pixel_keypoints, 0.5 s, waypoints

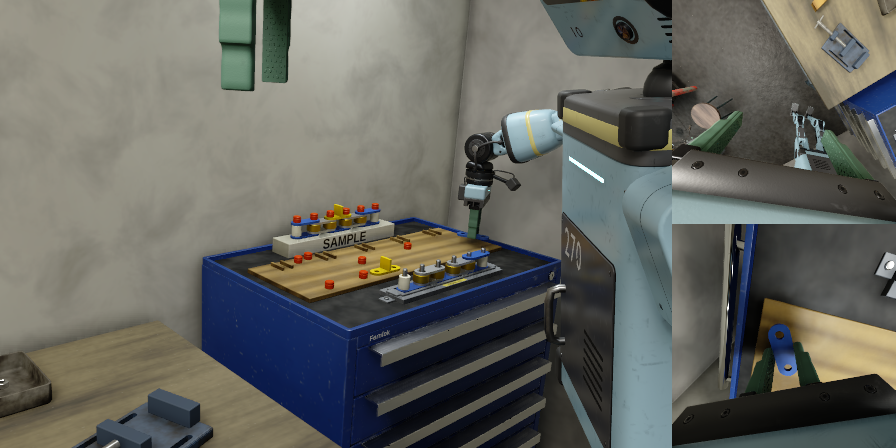R 336 19 1622, -6 96 26, -35 22 -91, 27. L -56 -113 485, -5 96 26, 11 -25 96, 110. Base. Camera 1418, 6 -96 -26

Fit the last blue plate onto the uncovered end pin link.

R630418431623493426624495440 L427084499 B500500500
